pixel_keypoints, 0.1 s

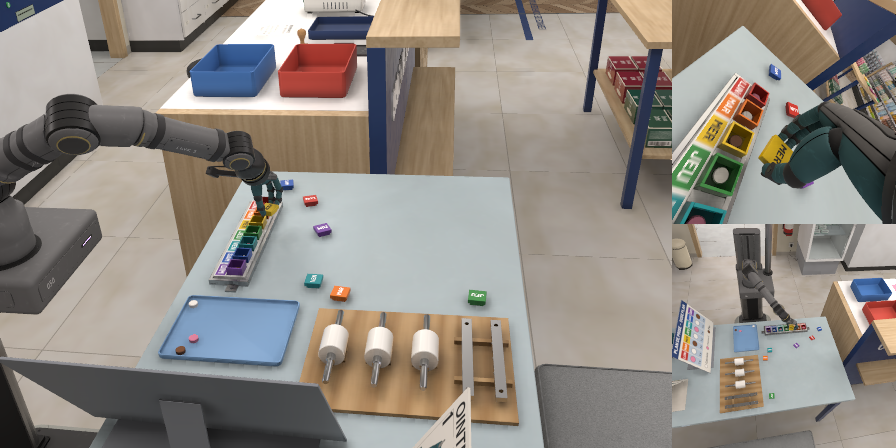R -154 -38 1565, 6 86 51, 41 -48 77, 28, tips 13 19 104, 17 60 105, 3 60 105. Base. Camera 1682, -5 -86 -51

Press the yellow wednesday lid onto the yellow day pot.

R417402512420478515424468509t501528490i500480494m501490497 B500500500
